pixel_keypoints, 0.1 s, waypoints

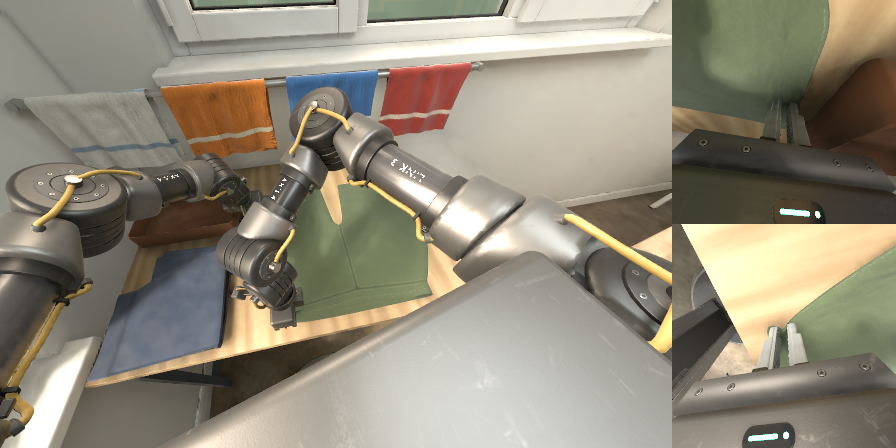R -117 226 574, 0 60 80, -20 -78 59, 12. L -290 -51 783, -9 17 98, -98 16 -12, 9. Base. Head -25 53. Camera 608, 0 -61 -79

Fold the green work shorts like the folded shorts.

R444607507454638510453624502 L406464505414479505420478503
